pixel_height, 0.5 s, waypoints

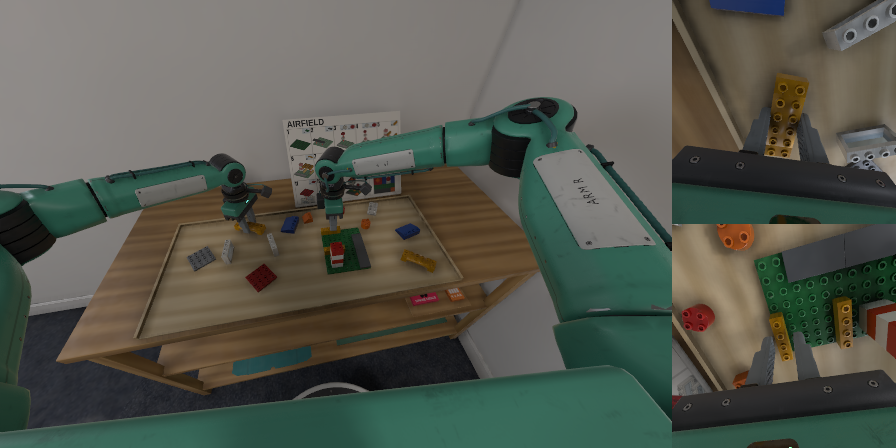R -9 512 486, 0 100 0, 10 0 -100, 22. L -283 538 501, 0 100 -1, -24 -1 -97, 30. Base. Camera 572, 0 73 69, 100 0 0

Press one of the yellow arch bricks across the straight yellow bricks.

R362229067499586500564 L266216086500536500489 B500500500
